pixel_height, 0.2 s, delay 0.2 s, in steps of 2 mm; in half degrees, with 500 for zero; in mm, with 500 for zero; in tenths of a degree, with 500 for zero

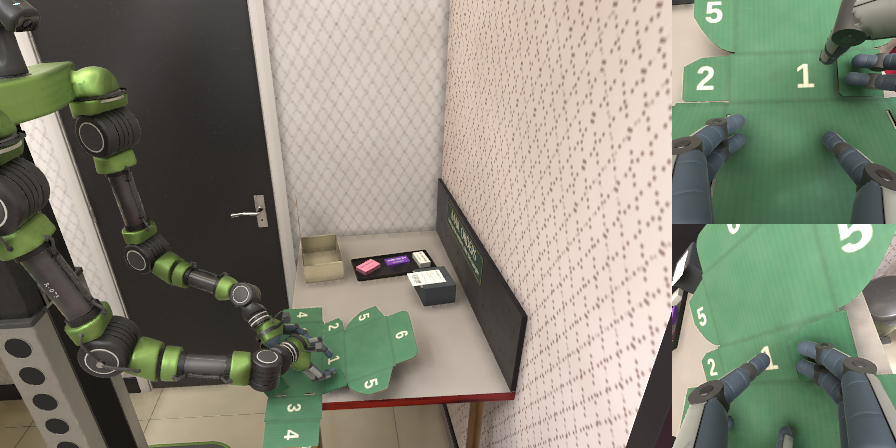R -79 889 923, 61 70 36, 1 45 -89, 29, tips 0 -24 146, 12 23 147, -12 21 146. L -158 914 998, 72 70 1, -7 9 -99, 85, tips 0 52 146, 12 -50 147, -12 -50 147. Base. Camera 1797, -3 45 89, 100 6 0

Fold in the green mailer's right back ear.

R324362464495503501501t500500500i500500500m500501500 L302353436504499501503t500503500i500500500m500500500 B500500500
